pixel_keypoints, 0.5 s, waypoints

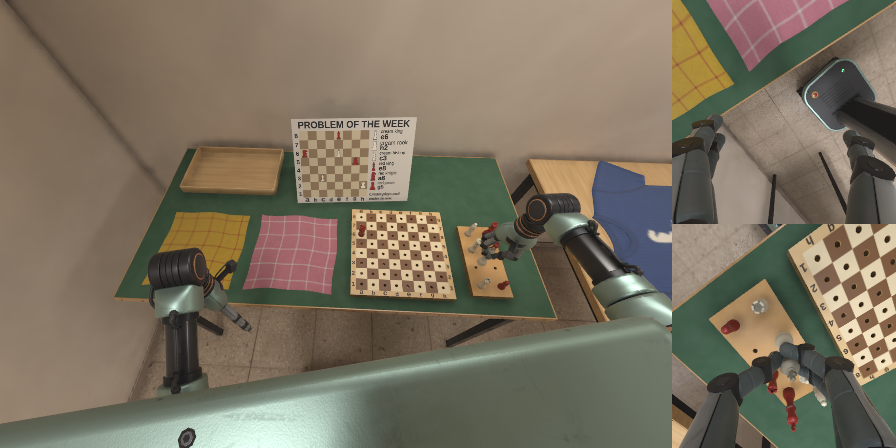R 453 87 783, -6 51 86, -84 -49 23, 1, tips 0 -9 145, 12 4 144, -12 16 147. L -273 206 665, 0 54 84, 80 51 -33, 126, tips 0 75 145, 12 -74 147, -12 -74 147. Base. Head -9 57. Camera 829, 0 -54 -84

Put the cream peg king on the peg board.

R671475429646513440642509437t500514493i500495498m500483493 L370599500 B500500500
